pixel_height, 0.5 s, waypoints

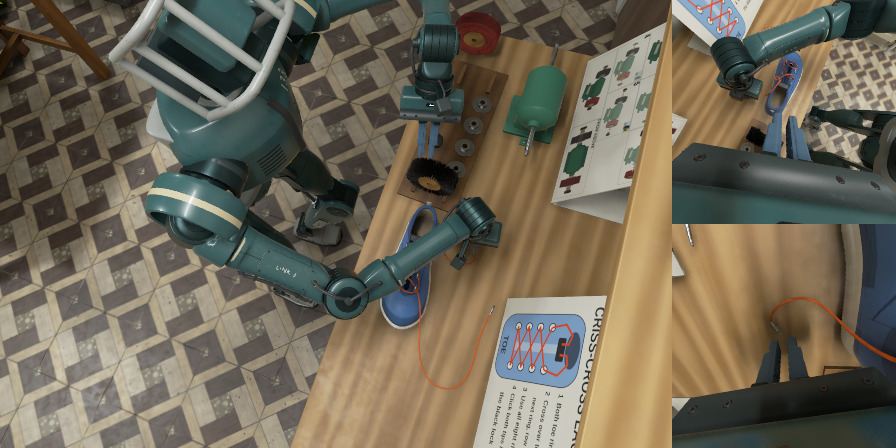R 204 1217 363, 12 99 4, -96 11 24, 11. L 85 945 470, -7 84 -53, -99 1 14, 8. Base. Camera 1252, -9 94 32, 100 10 0

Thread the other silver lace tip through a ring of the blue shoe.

R472238061500500500503 L425149308500500500501
